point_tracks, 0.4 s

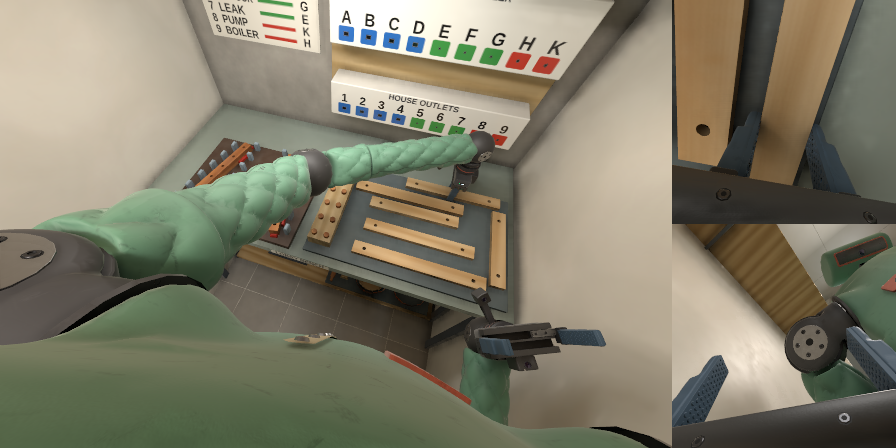R 300 167 379, -11 -37 -92, -99 14 6, 110. L 410 -113 953, 0 53 85, 32 -81 50, 41. Base. Camera 1631, 0 -52 -85
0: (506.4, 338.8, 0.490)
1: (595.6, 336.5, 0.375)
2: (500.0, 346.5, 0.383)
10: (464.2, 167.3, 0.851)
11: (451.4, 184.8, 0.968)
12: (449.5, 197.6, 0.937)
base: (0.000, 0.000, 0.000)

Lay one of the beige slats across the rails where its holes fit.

0: (506.5, 338.9, 0.490)
1: (595.8, 336.6, 0.375)
2: (500.1, 346.5, 0.383)
10: (465.9, 163.8, 0.838)
11: (452.6, 183.0, 0.953)
12: (451.0, 193.8, 0.927)
